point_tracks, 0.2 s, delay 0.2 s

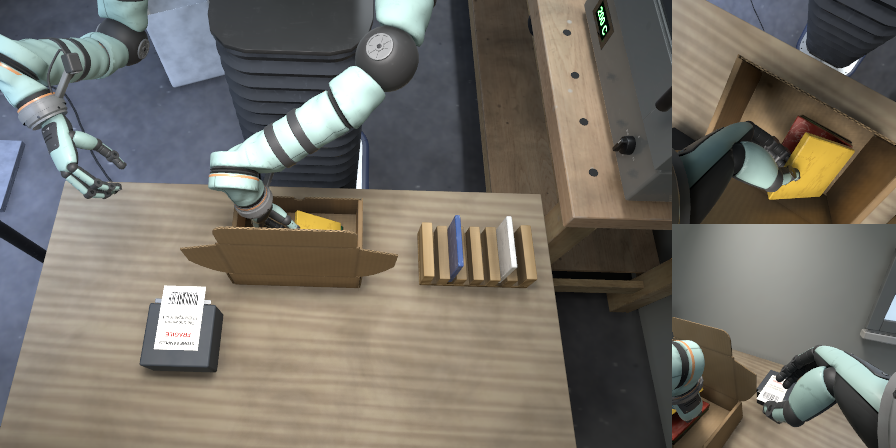R -337 -75 782, 64 37 67, -3 89 -46, 28, tips 13 19 104, 17 59 105, 3 60 105. L -73 21 951, 78 47 40, 57 -30 -76, 4, tips 13 -31 104, 17 -47 106, 4 -48 105. Camera 977, 1 -39 -92
0: (33.5, 136.2, 0.701)
1: (118.3, 161.3, 0.793)
2: (111.2, 187.7, 0.771)
3: (0.013, 0.019, 0.104)
4: (0.017, 0.059, 0.105)
5: (0.003, 0.060, 0.105)
10: (240.3, 203.1, 0.903)
11: (299.0, 232.5, 0.942)
12: (292.4, 236.1, 0.960)
13: (0.013, -0.031, 0.104)
14: (0.017, -0.047, 0.106)
15: (0.004, -0.048, 0.105)

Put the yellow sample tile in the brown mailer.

0: (33.1, 135.9, 0.701)
1: (117.9, 161.1, 0.793)
2: (110.8, 187.5, 0.771)
4: (0.018, 0.059, 0.105)
5: (0.004, 0.060, 0.106)
10: (233.1, 209.1, 0.930)
11: (290.1, 237.9, 0.969)
12: (284.9, 240.8, 0.985)
13: (0.015, -0.051, 0.096)
14: (0.017, -0.031, 0.099)
15: (0.004, -0.042, 0.102)
